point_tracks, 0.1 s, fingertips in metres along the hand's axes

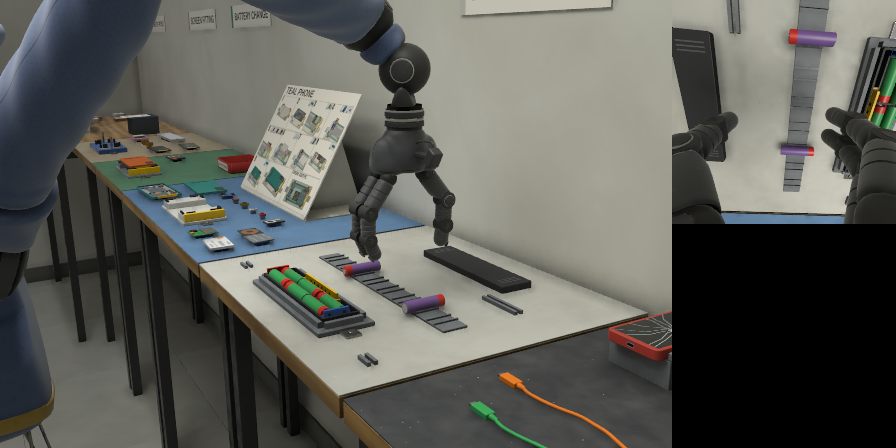R 107 25 1160, 2 97 25, -90 13 -43, 108, tips 0 -70 177, 15 61 178, -15 61 178. Base. Camera 402, -3 -97 -25
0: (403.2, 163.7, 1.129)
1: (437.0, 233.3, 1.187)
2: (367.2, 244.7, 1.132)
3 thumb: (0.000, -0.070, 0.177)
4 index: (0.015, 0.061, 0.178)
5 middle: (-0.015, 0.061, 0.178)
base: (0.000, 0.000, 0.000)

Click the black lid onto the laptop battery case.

0: (430.2, 159.7, 1.154)
1: (458.6, 228.5, 1.207)
2: (400.3, 238.5, 1.161)
3 thumb: (0.000, -0.062, 0.177)
4 index: (0.015, 0.049, 0.178)
5 middle: (-0.015, 0.049, 0.178)
